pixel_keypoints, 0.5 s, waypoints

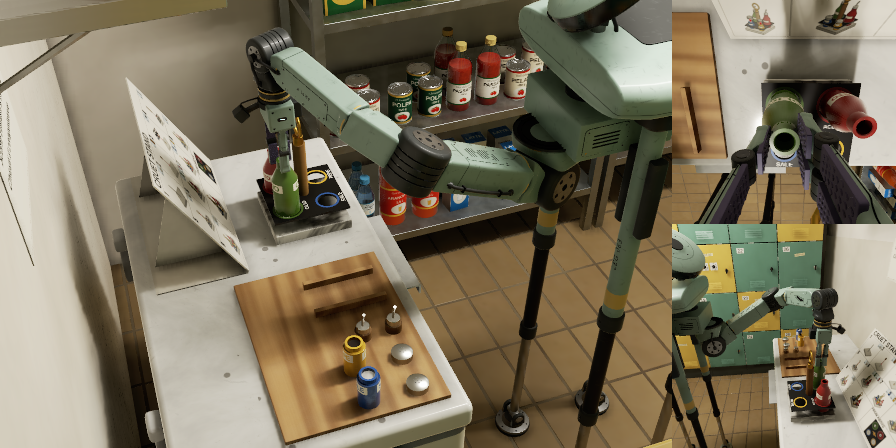R -109 -132 1714, 5 77 64, -30 -60 74, 25. Camera 1181, -4 -77 -64

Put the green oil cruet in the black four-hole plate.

R442348513450428515445414510
